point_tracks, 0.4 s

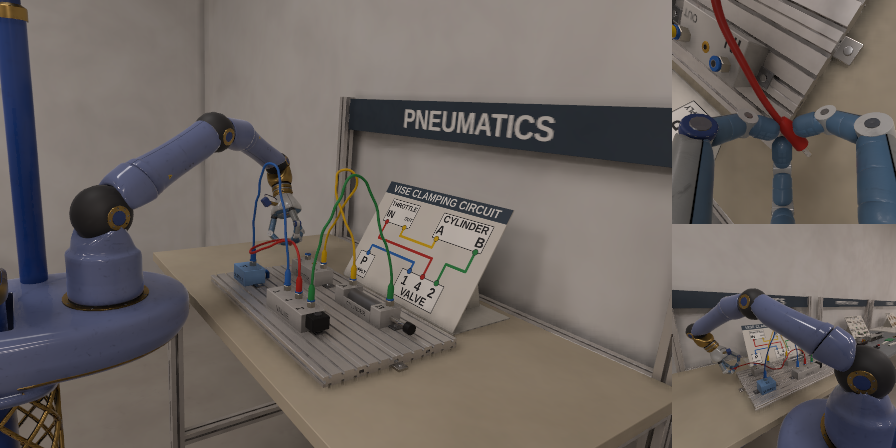R -125 57 1408, 21 94 -26, -45 33 83, 12, tips 0 -13 131, 15 8 132, -10 4 130. Base. Camera 461, 6 -97 -23
0: (284.1, 204.0, 1.439)
1: (293.7, 241.2, 1.395)
2: (289.5, 244.5, 1.421)
3: (0.000, -0.013, 0.131)
4: (0.015, 0.008, 0.132)
5: (-0.010, 0.004, 0.130)
base: (0.000, 0.000, 0.000)

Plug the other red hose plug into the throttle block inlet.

0: (290.7, 184.5, 1.443)
1: (308.0, 216.2, 1.391)
2: (303.9, 220.1, 1.402)
3: (0.000, -0.008, 0.127)
4: (0.003, -0.003, 0.121)
5: (-0.001, 0.009, 0.126)
